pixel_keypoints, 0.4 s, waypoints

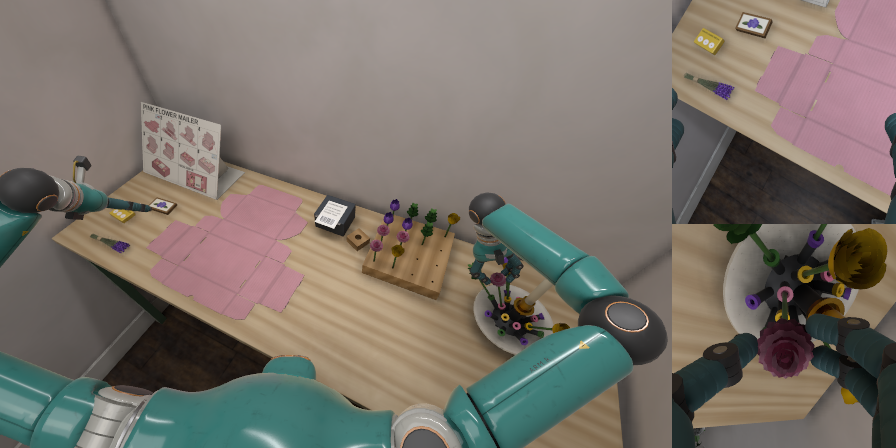R 417 138 795, 39 72 57, 92 -32 -22, 31, tips 0 -25 145, 12 22 146, -12 24 147. L -530 -48 722, -16 2 99, 98 15 16, 126, tips 0 75 145, 12 -74 147, -12 -74 147. Base. Camera 898, -2 -64 -76

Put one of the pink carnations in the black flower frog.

R656539517653588514667583518t500502499i500498500m500498499 L241459499309475499242461500 B500500500
